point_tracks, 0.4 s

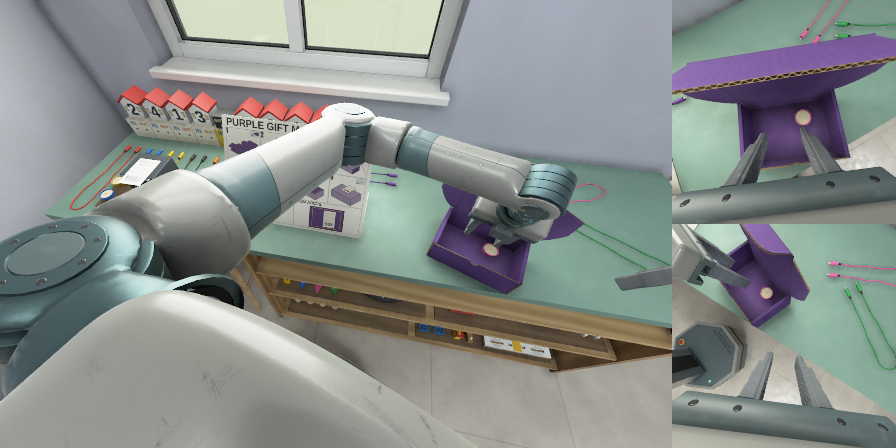R 563 105 476, -8 40 91, 97 -17 15, 40. L 370 28 639, 19 30 93, 85 43 -31, 60. Base. Head 31 54. Camera 1451, 0 -58 -81
0: (733.1, 262.4, 0.366)
1: (623.5, 282.4, 0.471)
2: (649.2, 275.9, 0.480)
10: (502.8, 219.4, 0.526)
11: (499.4, 241.6, 0.626)
12: (466.3, 227.4, 0.651)
base: (0.000, 0.000, 0.000)
head: (0.549, 0.950)

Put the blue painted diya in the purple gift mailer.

0: (732.4, 261.8, 0.366)
1: (623.2, 282.0, 0.471)
2: (648.9, 275.5, 0.480)
10: (433.8, 196.2, 0.548)
11: (440.8, 221.5, 0.647)
12: (410.9, 208.6, 0.672)
